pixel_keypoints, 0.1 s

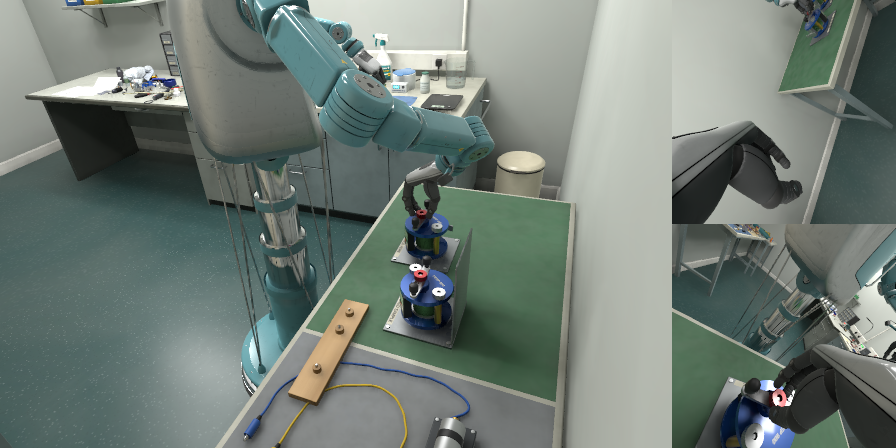R 197 -28 1020, 10 84 54, -69 -34 64, 20, tips 11 29 124, 24 66 126, 6 63 124. L 143 -472 1556, 33 64 69, -69 -33 64, 11, tips 16 -28 124, 16 -65 125, 6 -43 74. Base. Camera 656, -9 -84 -53

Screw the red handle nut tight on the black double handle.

R584410501594482505574479495t501498499i500502500m500502500 L530252500t500500500i500501500m500500499 B500500500
